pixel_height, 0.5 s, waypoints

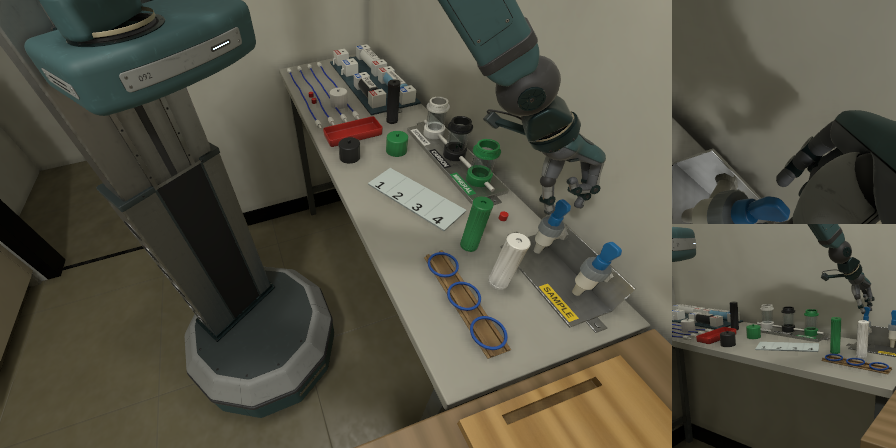R 361 430 419, 6 95 -30, 98 0 19, 23, tips 15 20 124, 15 74 125, 7 44 74. Base. Camera 576, -5 73 68, 100 7 0

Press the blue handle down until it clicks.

R556204143510513502501t500500500i500500500m500500500 B500500500
